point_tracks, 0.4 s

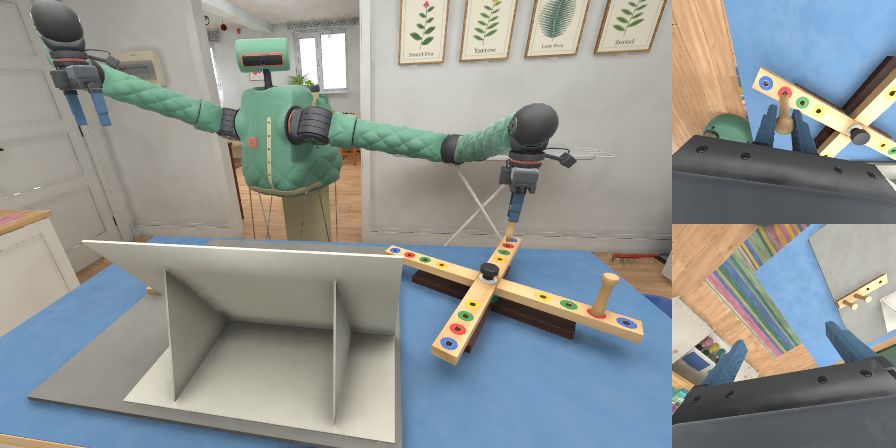R -614 -260 767, 4 91 41, 87 17 -46, 110. L 430 -23 736, 4 91 42, -40 40 -83, 20. Base. Camera 449, -4 -91 -41
0: (72.6, 66.5, 0.717)
1: (79.3, 119.6, 0.797)
2: (105.0, 120.1, 0.736)
10: (523.2, 164.7, 0.686)
11: (513.2, 216.8, 0.719)
12: (511.8, 210.6, 0.752)
base: (0.000, 0.000, 0.000)

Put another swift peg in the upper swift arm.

0: (72.2, 66.7, 0.717)
1: (79.0, 119.8, 0.797)
2: (104.6, 120.3, 0.736)
10: (524.2, 164.9, 0.686)
11: (514.1, 215.4, 0.727)
12: (513.3, 212.4, 0.744)
